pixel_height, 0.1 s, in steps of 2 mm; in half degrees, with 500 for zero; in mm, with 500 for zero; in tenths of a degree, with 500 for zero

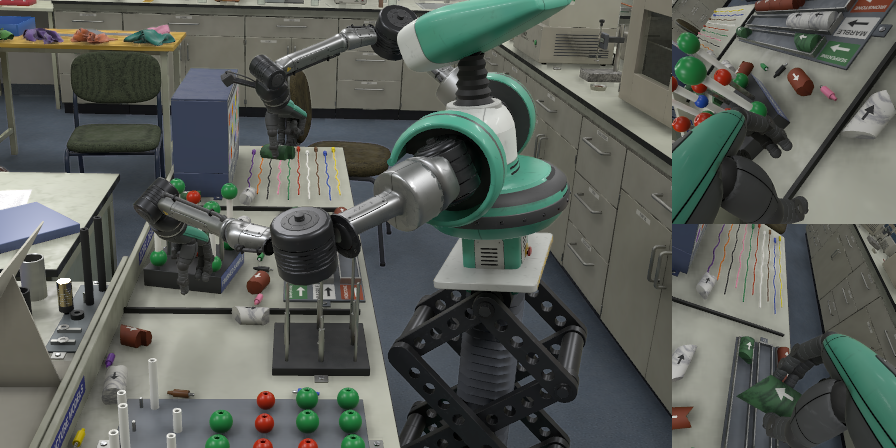R -111 518 1829, -1 100 1, 34 -1 94, 32, tips 15 22 124, 24 69 125, 7 69 126, -10 43 56, -22 42 51. L -253 680 1460, -3 100 1, -34 0 -94, 50, tips 15 -14 124, 24 -80 126, 7 -80 125, -10 -40 66, -22 -39 59. Base. Camera 1562, 1 36 93, 100 -3 0

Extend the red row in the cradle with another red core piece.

R279148522500500500485t501509498i499495499m499495498r500500500l500500500 L193280441500500500501t500500500i500500500m500500500r500500499l500500500 B502500482
